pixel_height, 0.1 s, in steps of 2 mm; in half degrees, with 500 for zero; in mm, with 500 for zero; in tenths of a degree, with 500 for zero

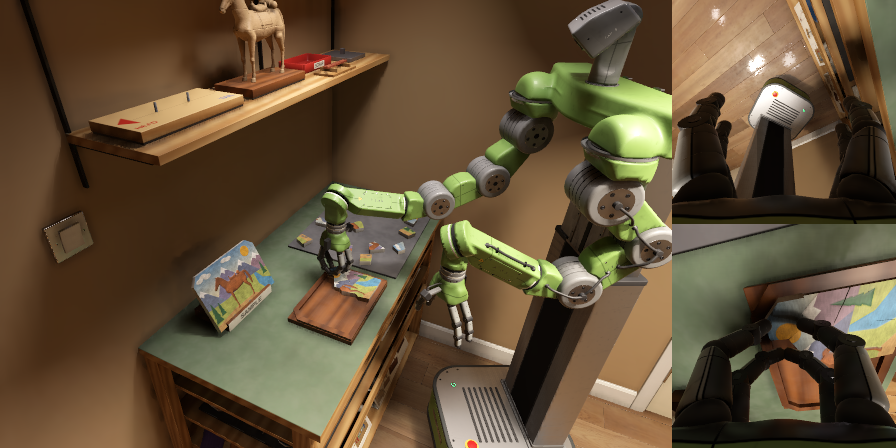R 3 827 1072, -3 100 -4, 82 0 -57, 27, tips 18 -21 146, 18 22 147, -18 5 142, -18 -6 142. L 285 772 788, 0 100 0, -50 0 86, 126, tips 18 74 147, 18 -74 147, -18 -74 147, -18 74 147. Base. Camera 1680, 1 52 85, 100 -1 0

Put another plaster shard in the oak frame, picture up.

R333269425500500500485t501516494i500475490m500494497r500507497 L441320454500500500500 B500500500
